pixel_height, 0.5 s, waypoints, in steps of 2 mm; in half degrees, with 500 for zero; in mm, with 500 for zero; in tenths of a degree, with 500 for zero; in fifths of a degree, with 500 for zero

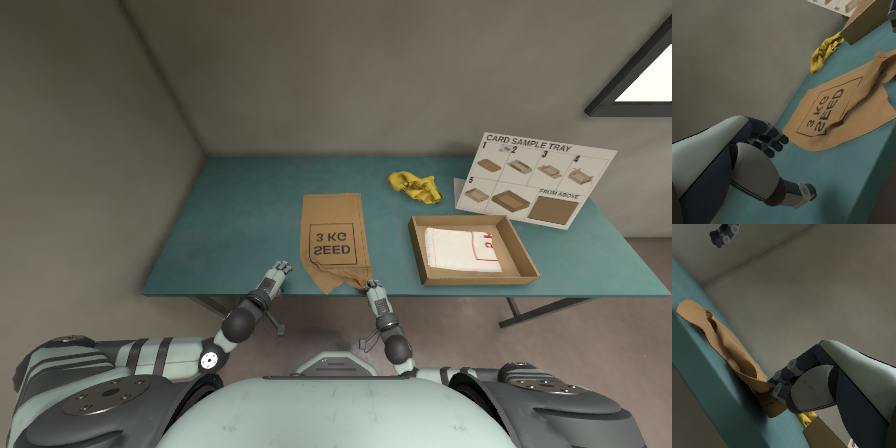R 99 711 255, -17 66 74, -23 -75 62, 0, tips 10 34 103, 18 38 104, 3 39 106, -10 38 102. L -153 658 254, 11 91 41, -31 42 -85, 56, tips 13 -5 104, 17 -74 105, 3 -74 105, -11 -74 102. Base. Head 0 55. Camera 1548, 0 82 57, 100 0 0

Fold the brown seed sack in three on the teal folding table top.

R366293409503501500500t509537474i496477485m502485491r500501500 L286291437511498498499t499501500i500499500m500501500 B500500500
